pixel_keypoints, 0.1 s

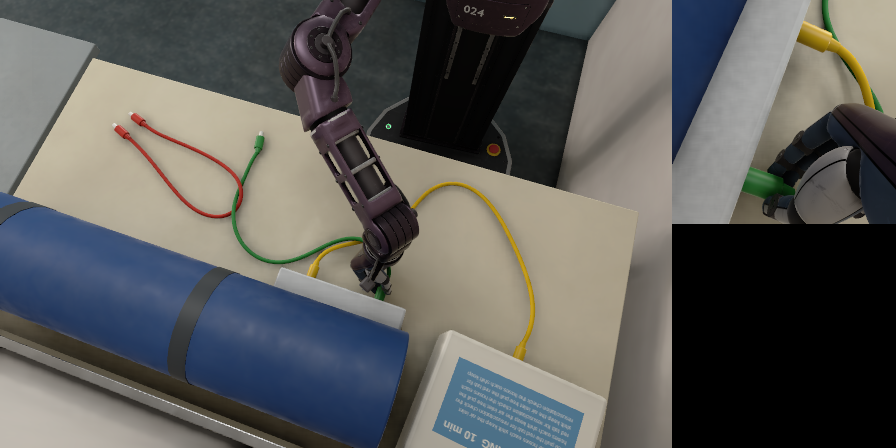R 80 116 840, 41 70 58, -66 -21 72, 10, tips 9 27 104, 17 51 106, 4 50 106, -8 36 47, -18 35 44. Base. Camera 898, -5 -31 -95

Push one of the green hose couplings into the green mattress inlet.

R517528499551601494535590504t503493500i503507499m501509499r500497506l501498506 B500500500
